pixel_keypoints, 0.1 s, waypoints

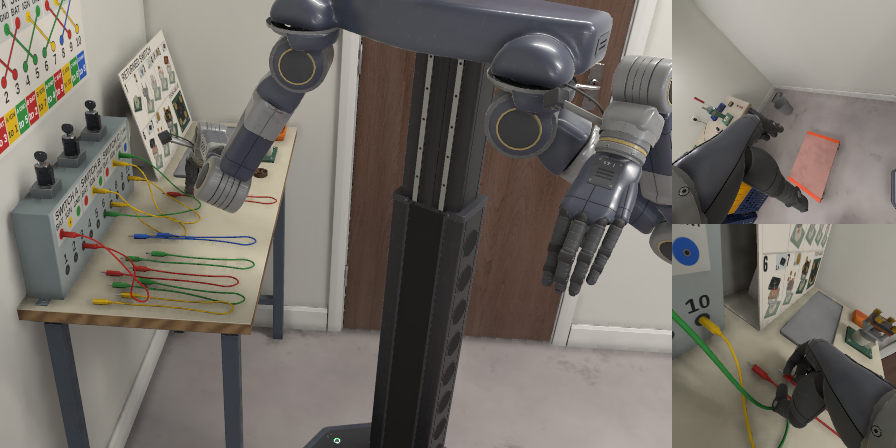R -383 -88 1849, -29 85 44, -16 -50 85, 6, tips 18 32 106, 18 63 108, 6 43 74, -10 41 66, -22 39 60. L 297 44 910, -5 86 50, 58 -39 72, 96, tips 15 12 123, 21 -106 124, 4 -106 125, -13 -107 122, -28 -104 102. Base. Camera 885, 5 -86 -50

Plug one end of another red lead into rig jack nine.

R356391501347457499347447503t500500500i500499500m500500500r500500500l500500500 L752424500 B500500500
